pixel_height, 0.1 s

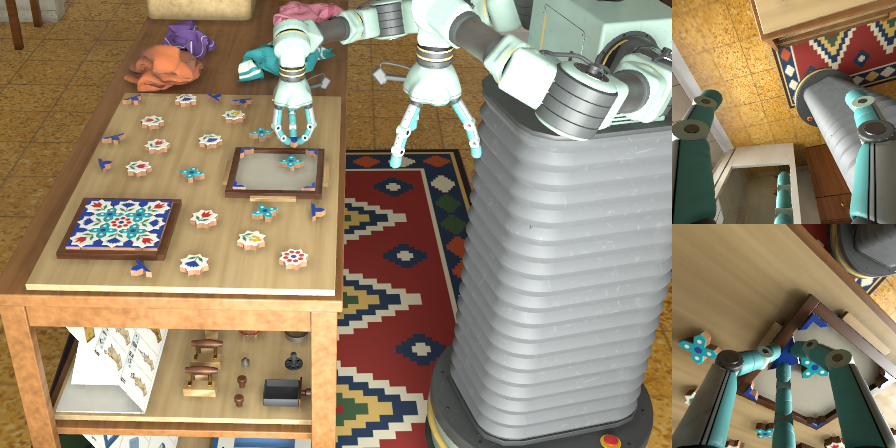R -89 954 1858, 0 100 0, 10 0 -100, 14, tips 0 -13 146, 15 8 146, -13 7 146. L 164 708 1358, 0 100 0, -26 0 97, 142, tips 0 82 147, 71 -41 147, -71 -41 147. Base. Camera 1018, 1 54 84, 100 -1 0

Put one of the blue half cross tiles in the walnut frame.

R291141055500513500486t500507497i488494495m511494494 L427143310500500500500 B500500500
